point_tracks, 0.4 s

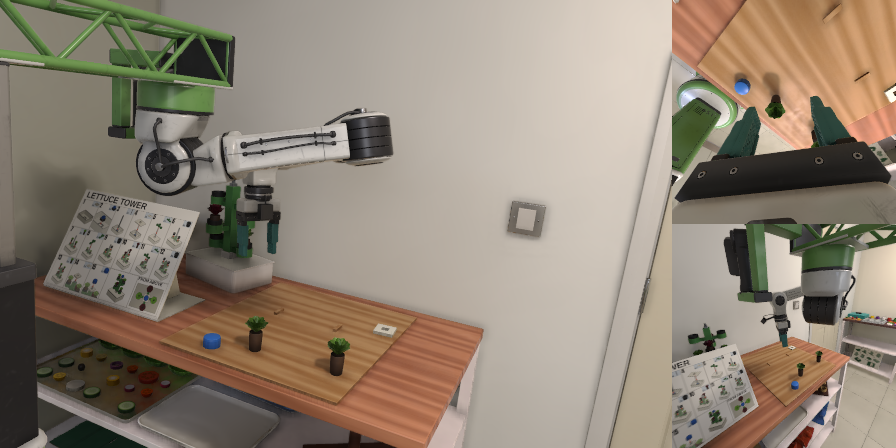R -189 61 1264, -4 99 14, 82 -5 58, 66. Base. Camera 570, 10 -97 -21
0: (257.7, 198.9, 1.247)
1: (240.3, 249.8, 1.239)
2: (272.5, 247.1, 1.288)
base: (0.000, 0.000, 0.000)

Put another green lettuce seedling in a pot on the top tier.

0: (257.2, 231.1, 1.193)
1: (240.3, 285.1, 1.179)
2: (274.1, 280.9, 1.229)
